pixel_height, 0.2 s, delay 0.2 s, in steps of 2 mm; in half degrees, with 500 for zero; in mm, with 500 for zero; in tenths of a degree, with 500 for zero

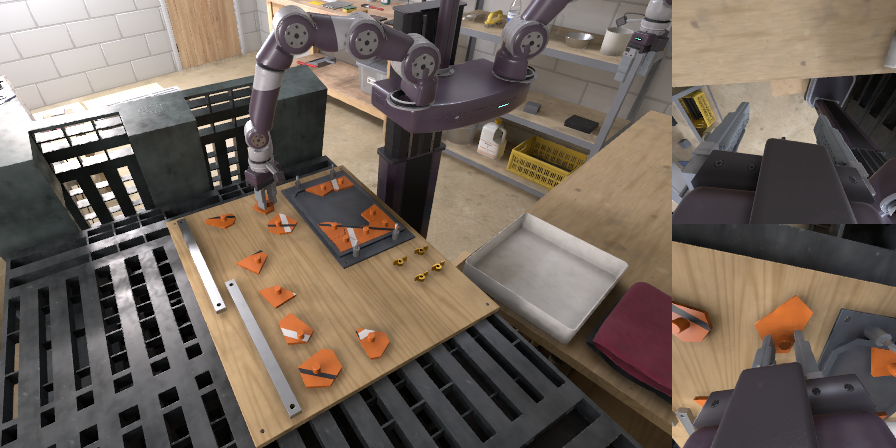R -215 733 961, 0 100 0, 64 0 77, 29. L 893 466 1228, 0 100 0, -89 0 -45, 94. Base. Camera 1672, -1 65 76, 100 1 0

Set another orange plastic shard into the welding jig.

R267201468499500500471 L631073603500500500500 B500500500
